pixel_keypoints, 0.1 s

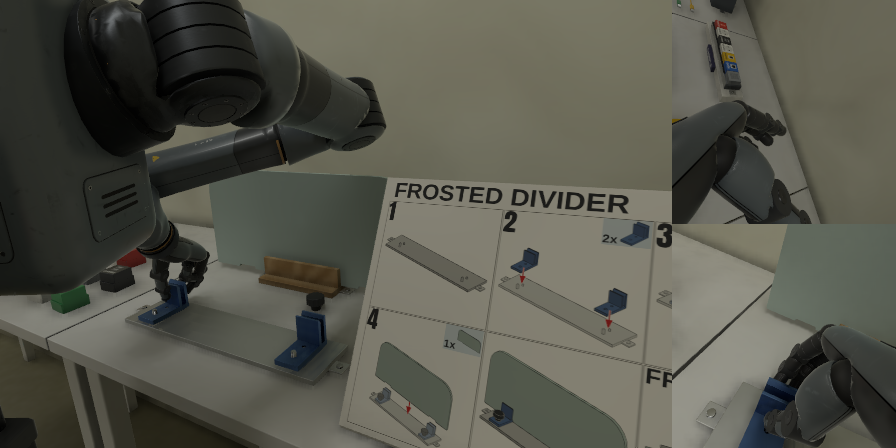R -294 117 794, -22 87 44, 50 -29 82, 25, tips 16 24 124, 25 65 124, 6 65 123, -14 43 57. L -445 -234 849, 79 19 58, 61 -23 -76, 96, tips 17 13 122, 29 -106 123, 6 -107 125, -18 -107 121. Base. Camera 363, -5 -96 -28

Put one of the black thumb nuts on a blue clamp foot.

R345510500328603494352584506t501496500i501507501m500507501r500498507 L203288500 B500500500
